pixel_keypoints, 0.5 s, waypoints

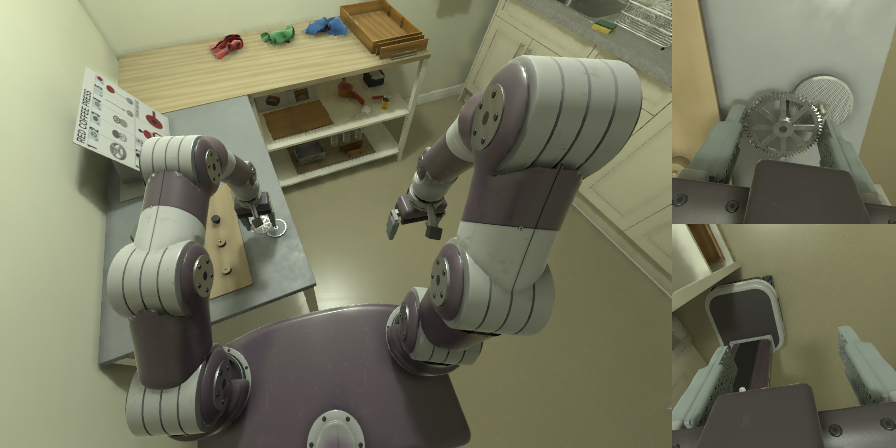R 187 13 685, 0 53 85, 98 -19 11, 94. L -238 -2 863, -1 54 84, 98 -17 11, 68. Base. Camera 795, 0 -53 -85

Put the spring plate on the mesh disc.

R586463500551512500594500500 L429459516449494508426493521 B500500500
